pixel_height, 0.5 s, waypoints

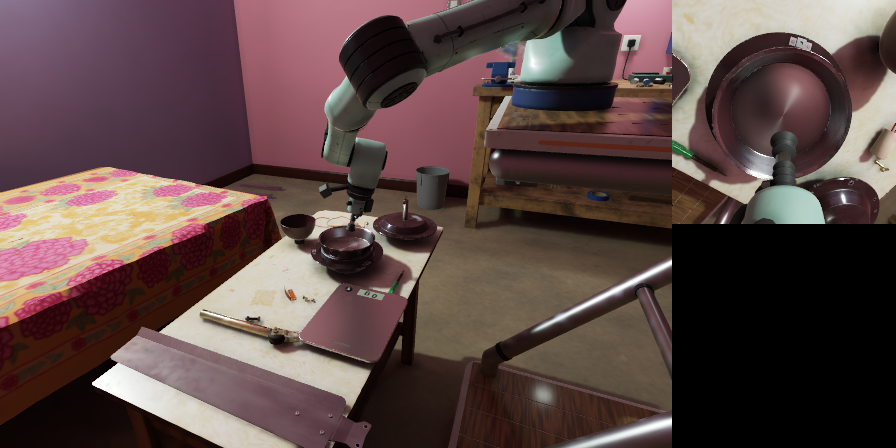R 26 421 916, -22 97 7, -51 -18 84, 0. Camera 525, -1 40 91, 100 3 0

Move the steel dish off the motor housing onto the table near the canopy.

R346245053492500475500
